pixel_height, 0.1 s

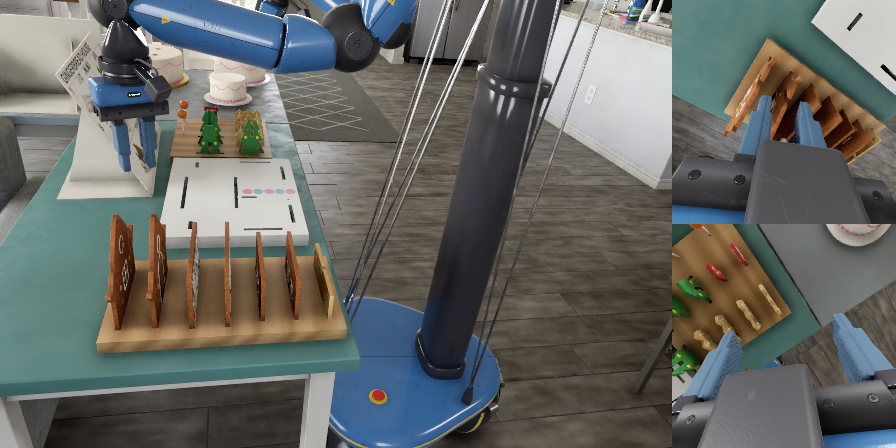R -177 296 1472, -29 94 17, 23 -10 97, 94. L -274 331 718, 0 100 1, 82 -1 58, 26. Base. Camera 549, 5 50 86, 100 -9 0

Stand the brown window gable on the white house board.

R262043253 L125174208499519500500 B500500500
